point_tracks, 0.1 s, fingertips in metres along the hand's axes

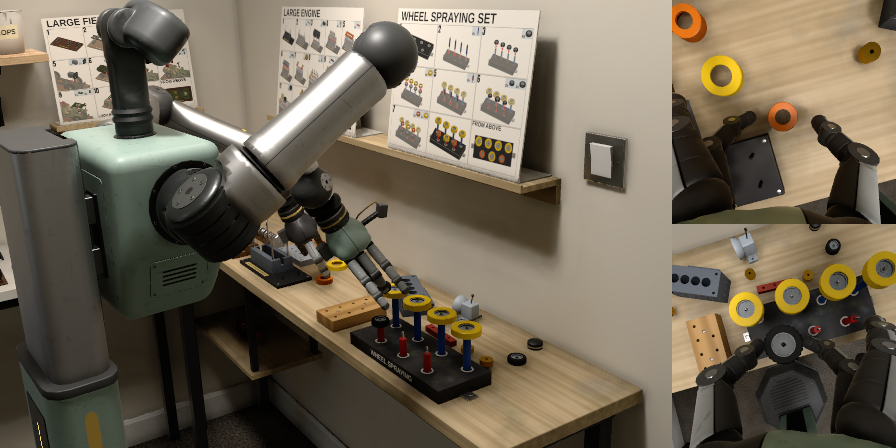R 78 109 1481, 53 75 40, 31 26 -91, 43, tips 0 -32 145, 23 91 138, 0 29 146, -23 92 137. L -34 102 1892, 45 82 36, 20 30 -93, 65, tips 0 42 145, 23 -102 129, 0 -40 147, -23 -103 129. Base. Camera 718, -5 -95 -31
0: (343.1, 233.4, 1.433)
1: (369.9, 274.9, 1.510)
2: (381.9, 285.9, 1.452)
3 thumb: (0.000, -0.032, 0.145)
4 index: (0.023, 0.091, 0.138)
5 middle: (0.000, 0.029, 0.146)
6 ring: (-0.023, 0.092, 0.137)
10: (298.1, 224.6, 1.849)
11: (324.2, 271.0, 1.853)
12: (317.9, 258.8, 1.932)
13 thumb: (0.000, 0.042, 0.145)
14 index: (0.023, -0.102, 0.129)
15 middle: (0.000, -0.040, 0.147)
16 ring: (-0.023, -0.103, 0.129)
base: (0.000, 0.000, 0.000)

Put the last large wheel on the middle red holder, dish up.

0: (347.4, 252.5, 1.426)
1: (377.7, 295.6, 1.490)
2: (384.8, 304.9, 1.445)
3 thumb: (0.000, -0.029, 0.144)
5 middle: (0.000, 0.025, 0.145)
6 ring: (-0.023, 0.092, 0.138)
10: (298.1, 224.4, 1.849)
11: (324.3, 270.8, 1.853)
12: (318.0, 258.6, 1.932)
14 index: (0.023, -0.102, 0.130)
16 ring: (-0.023, -0.104, 0.129)
